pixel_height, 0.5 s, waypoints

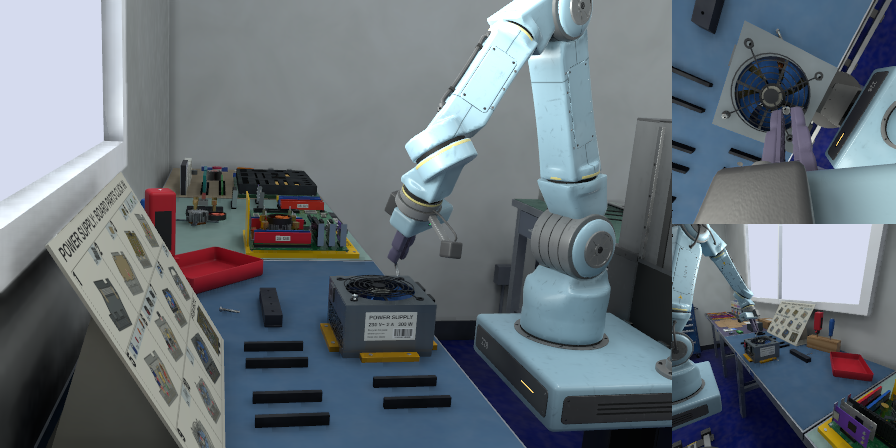R 111 262 1014, -22 89 39, 69 -14 71, 8. Base. Camera 411, 1 21 98, 100 -6 0

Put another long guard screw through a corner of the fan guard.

R422262145509507525498 B500500500
